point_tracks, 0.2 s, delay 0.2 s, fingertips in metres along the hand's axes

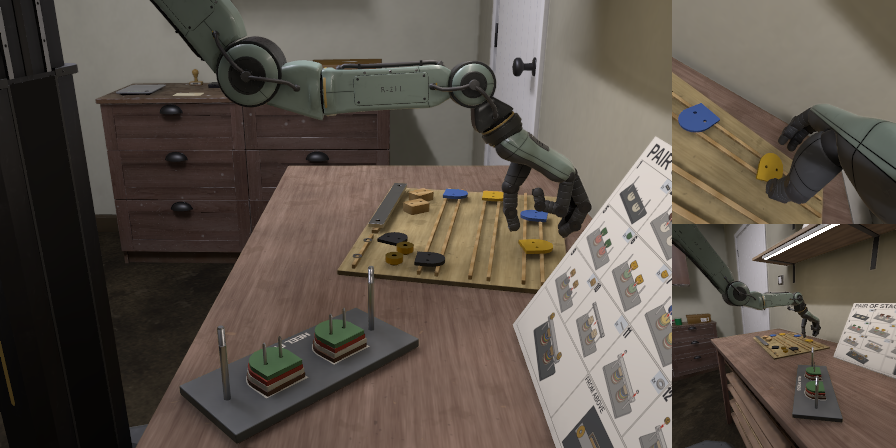R 339 -2 1092, 2 94 35, 97 6 -23, 60, tips 19 16 149, 31 96 150, 8 96 149, -13 48 79. Base. Camera 452, -2 -94 -35
0: (545.0, 151.6, 1.050)
1: (513.6, 220.3, 1.101)
2: (563.8, 223.3, 1.083)
3 thumb: (0.019, 0.016, 0.149)
4 index: (0.031, 0.096, 0.150)
5 middle: (0.008, 0.096, 0.149)
6 ring: (-0.013, 0.048, 0.079)
base: (0.000, 0.000, 0.000)

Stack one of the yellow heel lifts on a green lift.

0: (544.6, 155.0, 1.051)
1: (513.5, 223.4, 1.103)
2: (563.5, 226.5, 1.084)
3 thumb: (0.019, 0.017, 0.149)
